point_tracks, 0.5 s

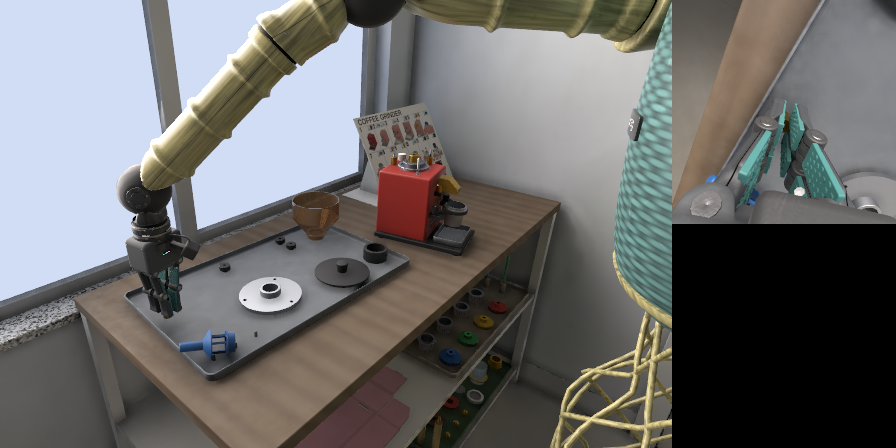R -325 150 853, -2 90 43, 49 -37 79, 8. Base. Camera 1327, 1 -91 -42
0: (154.2, 246.4, 0.802)
1: (158.3, 305.7, 0.842)
2: (169.9, 298.3, 0.864)
base: (0.000, 0.000, 0.000)

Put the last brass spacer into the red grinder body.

0: (209.4, 208.8, 0.838)
1: (212.6, 266.6, 0.881)
2: (219.3, 262.0, 0.897)
